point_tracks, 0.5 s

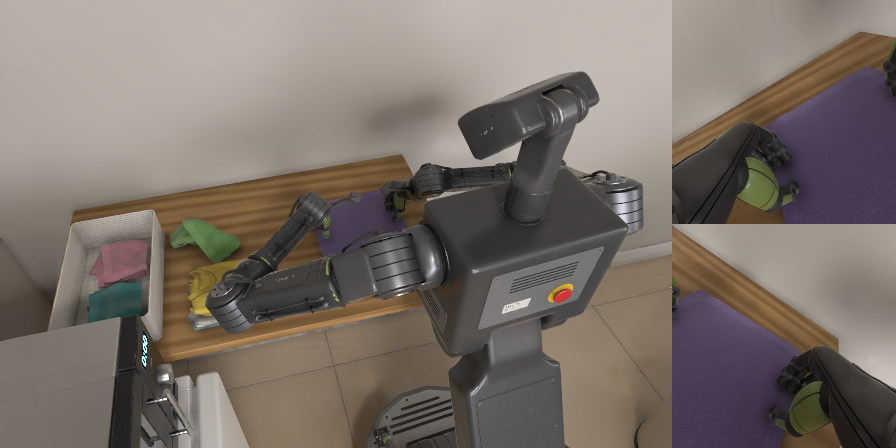R 160 -33 1364, -11 71 70, -28 -70 66, 27, tips 15 26 124, 21 68 125, 4 68 125, -13 67 122, -28 70 109. L -33 14 1327, 17 64 75, 28 70 -66, 26, tips 15 -26 124, 21 -67 125, 4 -67 125, -12 -68 122, -28 -71 109. Base. Camera 1863, -3 -71 -71
0: (401.0, 178.0, 1.280)
1: (395.0, 216.9, 1.348)
2: (389.1, 205.5, 1.379)
3: (0.015, 0.026, 0.124)
4: (0.021, 0.068, 0.125)
5: (0.004, 0.068, 0.125)
6: (-0.013, 0.067, 0.122)
7: (-0.028, 0.070, 0.109)
10: (314.2, 198.1, 1.237)
11: (325.2, 234.0, 1.312)
12: (320.7, 222.1, 1.342)
13: (0.015, -0.026, 0.124)
14: (0.021, -0.067, 0.125)
15: (0.004, -0.067, 0.125)
16: (-0.012, -0.068, 0.122)
17: (-0.028, -0.071, 0.109)
base: (0.000, 0.000, 0.000)

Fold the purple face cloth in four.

0: (400.9, 178.2, 1.281)
1: (394.0, 215.1, 1.355)
2: (390.1, 207.6, 1.375)
3: (0.015, 0.034, 0.125)
4: (0.021, 0.060, 0.125)
5: (0.004, 0.058, 0.125)
6: (-0.013, 0.057, 0.122)
7: (-0.028, 0.060, 0.109)
10: (314.6, 199.1, 1.239)
11: (324.8, 232.8, 1.319)
12: (321.9, 225.2, 1.339)
13: (0.015, -0.034, 0.125)
14: (0.021, -0.057, 0.125)
15: (0.004, -0.058, 0.125)
16: (-0.012, -0.058, 0.122)
17: (-0.028, -0.060, 0.109)
